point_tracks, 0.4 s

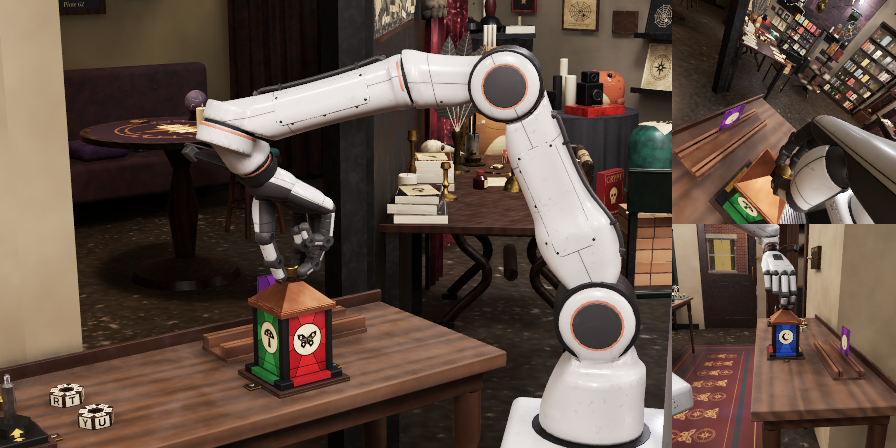R -79 76 1795, 1 97 25, 69 -19 70, 13, tips 24 52 175, 32 89 176, 5 84 171, -14 57 94, -30 56 85. Camera 664, -1 -97 -22
0: (285.6, 198.5, 1.765)
1: (280.0, 271.6, 1.784)
2: (294.4, 267.2, 1.807)
3: (0.024, 0.052, 0.175)
4: (0.032, 0.089, 0.176)
5: (0.005, 0.084, 0.171)
6: (-0.014, 0.057, 0.094)
7: (-0.030, 0.056, 0.085)

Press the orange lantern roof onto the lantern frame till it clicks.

0: (285.4, 202.6, 1.768)
1: (283.3, 274.9, 1.790)
2: (292.2, 272.1, 1.804)
3: (0.025, 0.075, 0.167)
4: (0.031, 0.078, 0.172)
5: (0.006, 0.077, 0.170)
